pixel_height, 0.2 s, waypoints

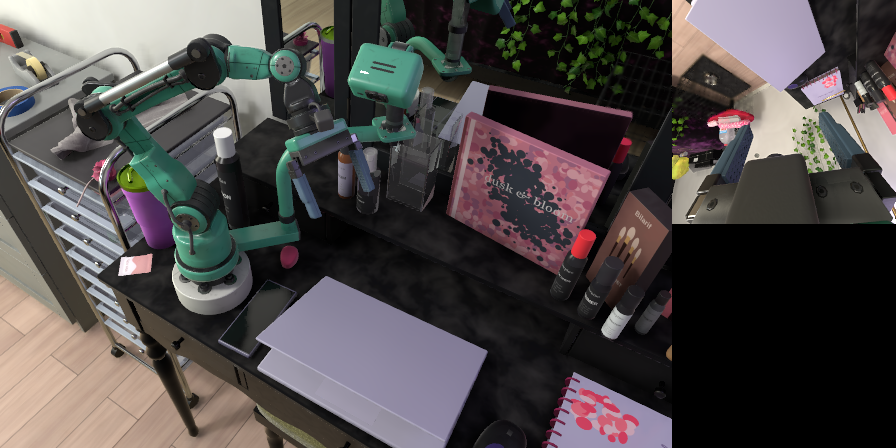R 4 477 527, 37 80 -48, 83 -4 56, 76. Camera 807, 0 71 70, 100 0 0

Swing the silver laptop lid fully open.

R339195330500500500460
